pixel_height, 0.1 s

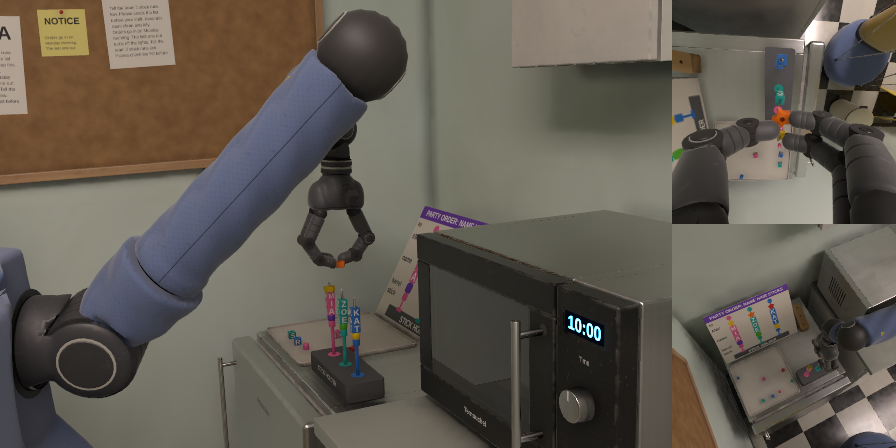R -18 357 1505, -6 100 -1, -94 -6 -34, 5, tips 0 -16 158, 15 14 160, -15 9 159. Base. Camera 597, -1 18 98, 100 5 0

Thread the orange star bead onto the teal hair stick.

R335266235500502500497t500502499i500498499m500500500 B500500500
